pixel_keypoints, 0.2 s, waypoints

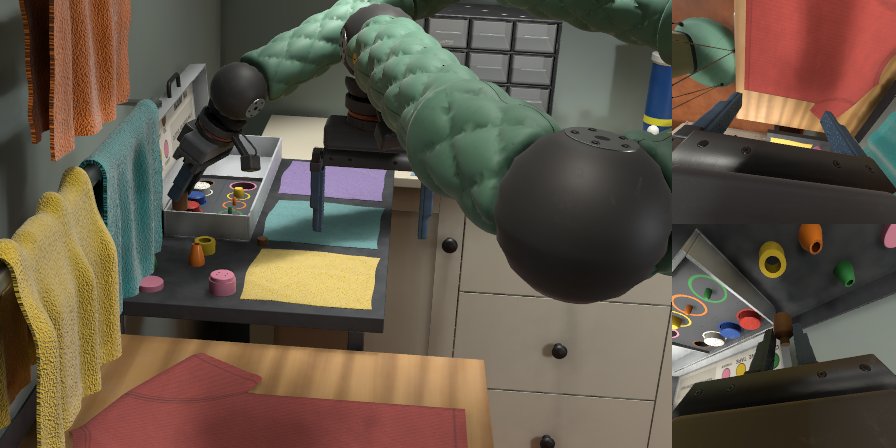R -253 -56 1780, -49 71 50, -40 32 -86, 25. L 40 -1 1256, -4 93 37, -99 -7 8, 110. Base. Camera 708, 4 -93 -37

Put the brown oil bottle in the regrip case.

R386352523358429519348439522 L539347501479490500590502500 B500500500
